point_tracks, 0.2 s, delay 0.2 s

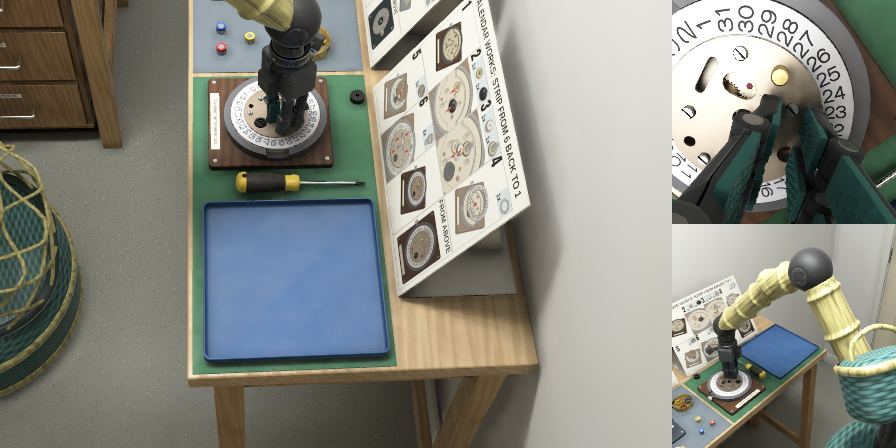R -85 -182 1682, -9 53 84, 59 71 -39, 16. Camera 1396, 7 -53 -85
0: (287.9, 66.5, 1.581)
1: (278.3, 107.2, 1.689)
2: (290.5, 121.3, 1.675)

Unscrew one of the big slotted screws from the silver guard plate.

0: (287.6, 69.6, 1.587)
1: (280.9, 113.1, 1.692)
2: (287.7, 121.0, 1.684)
